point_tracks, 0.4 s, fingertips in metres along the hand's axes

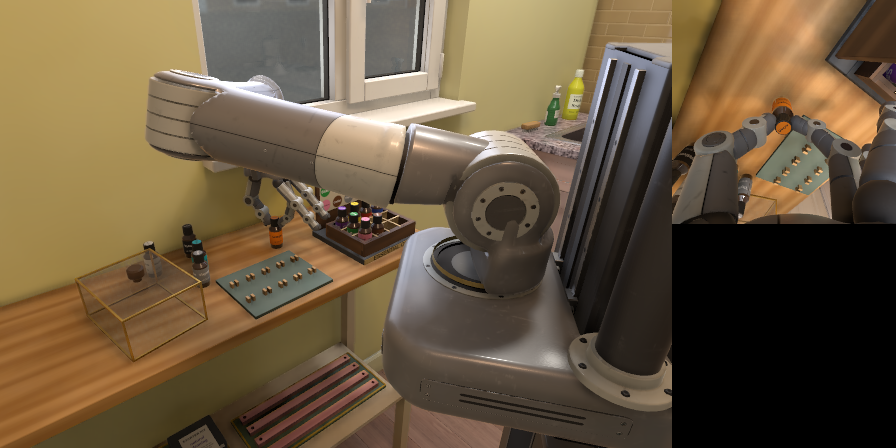R -147 -15 1060, 6 90 44, 94 9 -32, 15, tips 0 -21 175, 30 117 163, 0 17 177, -30 117 163. Base. Camera 543, -1 -89 -45
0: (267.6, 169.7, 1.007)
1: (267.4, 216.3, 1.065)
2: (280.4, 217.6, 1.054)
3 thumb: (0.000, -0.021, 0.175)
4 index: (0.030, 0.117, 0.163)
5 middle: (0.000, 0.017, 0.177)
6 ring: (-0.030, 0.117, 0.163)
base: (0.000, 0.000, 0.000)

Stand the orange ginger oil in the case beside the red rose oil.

0: (267.2, 161.2, 0.998)
1: (269.8, 208.9, 1.054)
2: (277.4, 209.6, 1.047)
3 thumb: (0.000, -0.004, 0.167)
4 index: (0.030, 0.105, 0.172)
5 middle: (0.000, -0.009, 0.165)
6 ring: (-0.030, 0.104, 0.172)
